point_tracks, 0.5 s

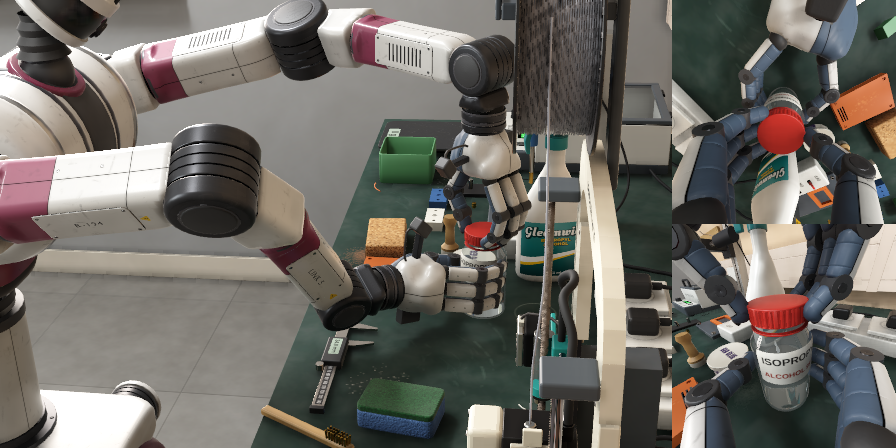R 203 68 1474, 86 -11 49, 50 33 -80, 56, tips 0 -38 145, 23 35 146, 0 36 147, -23 36 146. L 205 6 1455, 5 92 40, -67 -27 69, 46, tips 0 30 144, 23 -26 145, 0 -35 146, -23 -26 145. Camera 1496, -4 -91 -41
0: (408.2, 282.4, 1.415)
1: (462.2, 261.1, 1.505)
2: (495.0, 280.9, 1.444)
3: (0.000, -0.038, 0.145)
4: (0.023, 0.035, 0.146)
5: (0.000, 0.036, 0.147)
6: (-0.023, 0.036, 0.146)
10: (482.5, 146.2, 1.407)
11: (463.5, 221.0, 1.478)
12: (500.1, 233.8, 1.432)
13: (0.000, 0.030, 0.144)
14: (0.023, -0.026, 0.145)
15: (0.000, -0.035, 0.146)
16: (-0.023, -0.026, 0.145)

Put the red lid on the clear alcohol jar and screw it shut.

0: (408.7, 282.3, 1.415)
1: (465.6, 262.7, 1.499)
2: (492.2, 278.6, 1.450)
3: (0.000, -0.008, 0.137)
4: (0.023, 0.019, 0.144)
5: (0.000, 0.019, 0.144)
6: (-0.023, 0.018, 0.143)
10: (484.3, 147.5, 1.408)
11: (487.8, 221.4, 1.478)
12: (478.0, 235.7, 1.435)
13: (0.000, 0.003, 0.134)
14: (0.023, -0.016, 0.143)
15: (0.000, -0.010, 0.141)
16: (-0.023, -0.014, 0.143)
